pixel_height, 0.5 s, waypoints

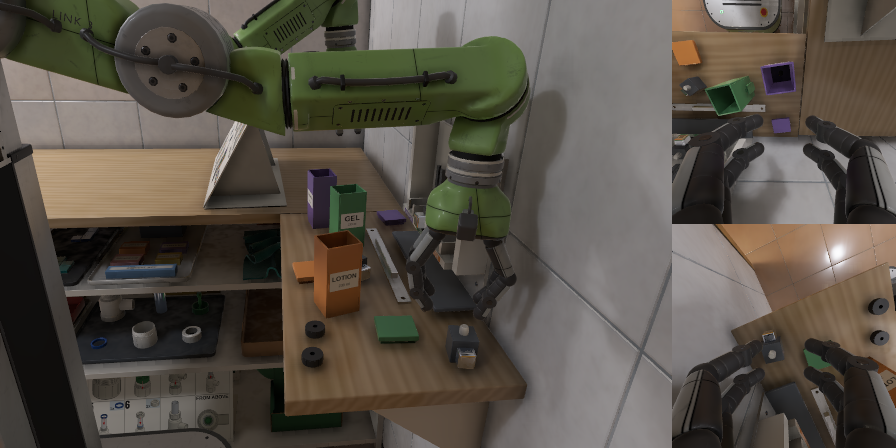R 153 307 489, -2 100 -4, -97 -1 25, 46, tips 18 -31 147, 18 31 147, -18 31 147, -18 -31 147. L 26 189 948, 11 99 1, -11 0 99, 46, tips 18 31 147, 18 -31 147, -18 -31 147, -18 31 147. Base. Camera 404, 1 40 92, 100 -2 0

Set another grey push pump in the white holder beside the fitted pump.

R475330074499476499499t500499500i500500500m500500499r500500499 L346123214500500500501t500500500i500500500m500500500r500500500 B500500500
